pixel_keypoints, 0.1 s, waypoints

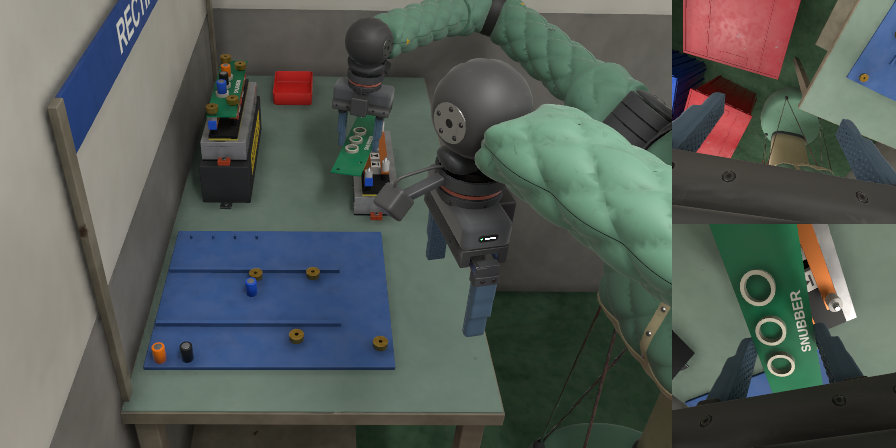R 45 -165 1424, -7 81 58, 97 20 -15, 57. L 125 64 755, -1 79 61, -21 -60 77, 110. Base. Camera 876, 2 -79 -61

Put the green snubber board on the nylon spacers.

R540280522517358519550363526 L632451500598533500639654500 B500500500
